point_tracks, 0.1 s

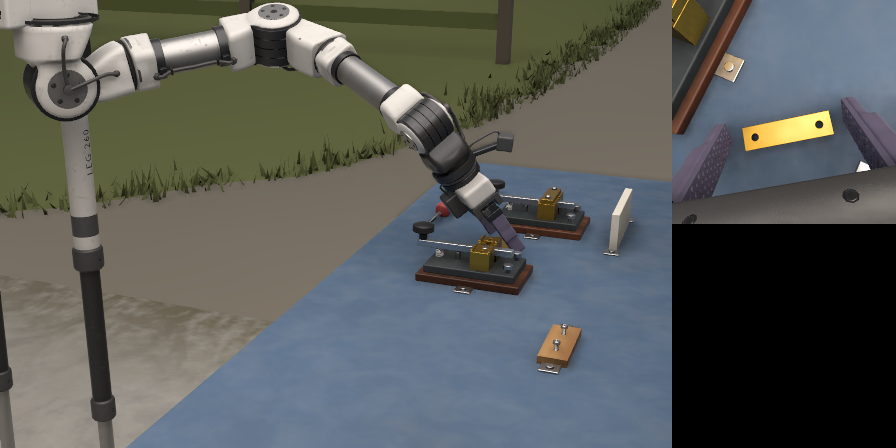R 261 17 1570, 57 73 38, 23 30 -92, 90. Base. Camera 1375, 0 -95 -31
0: (461.5, 176.9, 1.524)
1: (488.8, 223.3, 1.621)
2: (515.9, 245.4, 1.519)
base: (0.000, 0.000, 0.000)

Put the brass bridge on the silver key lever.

0: (461.6, 181.7, 1.526)
1: (489.2, 227.4, 1.623)
2: (516.2, 249.9, 1.521)
